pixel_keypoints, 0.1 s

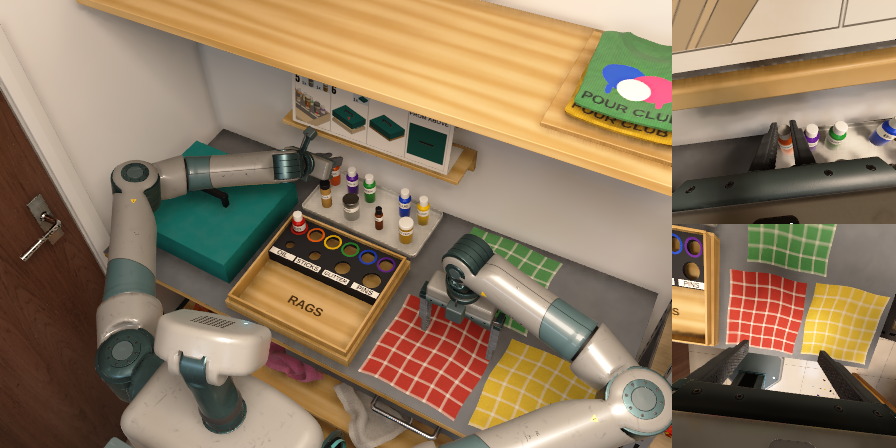R 243 227 1367, 7 64 77, 86 35 -37, 128. L -7 -173 1827, 44 -14 89, 86 35 -37, 22. Base. Camera 1404, -7 -64 -77

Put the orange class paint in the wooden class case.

R624618500 L471395476498394479487388477 B500500500
